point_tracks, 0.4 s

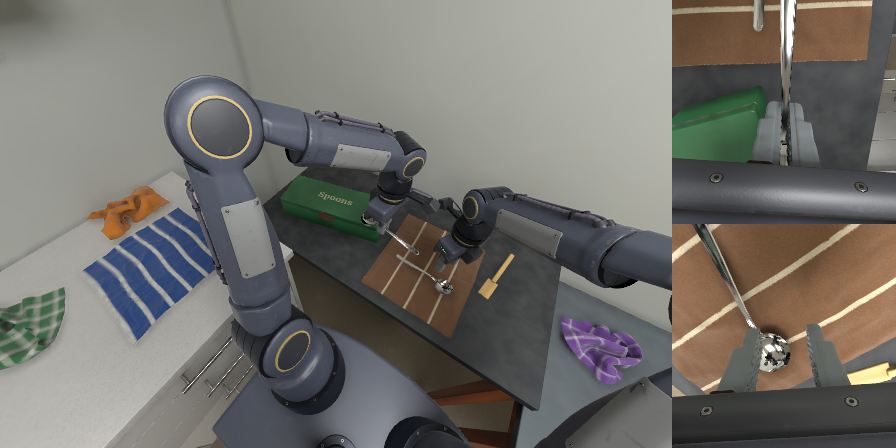R 288 103 635, 0 62 79, 90 -34 27, 36. L 121 10 627, 0 61 79, -69 57 -45, 5. Base. Camera 629, 0 -61 -79
0: (464.6, 236.1, 0.541)
1: (436.8, 266.8, 0.628)
2: (453.5, 258.4, 0.643)
10: (390.3, 193.9, 0.532)
11: (378.9, 229.5, 0.622)
12: (384.7, 223.9, 0.633)
base: (0.000, 0.000, 0.000)

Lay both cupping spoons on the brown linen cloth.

0: (499.6, 236.3, 0.538)
1: (463.7, 261.5, 0.635)
2: (486.0, 263.9, 0.631)
10: (425.3, 226.2, 0.525)
11: (409.3, 257.1, 0.616)
12: (413.6, 252.1, 0.625)
